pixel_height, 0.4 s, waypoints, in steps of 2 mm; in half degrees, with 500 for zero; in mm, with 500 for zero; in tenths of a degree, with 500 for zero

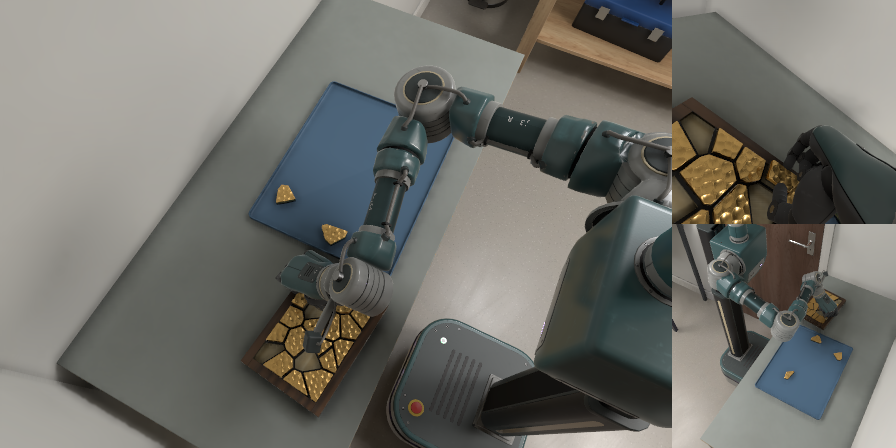R -56 860 252, 0 100 0, -84 0 54, 10, tips 18 29 107, 18 63 108, 6 44 63, -10 42 56, -22 42 51. Base. Camera 1759, 0 91 42, 100 0 0

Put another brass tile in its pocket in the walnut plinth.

R303296443500500500490t499510495i502489495m500501499r499501500l501499501 B500500500
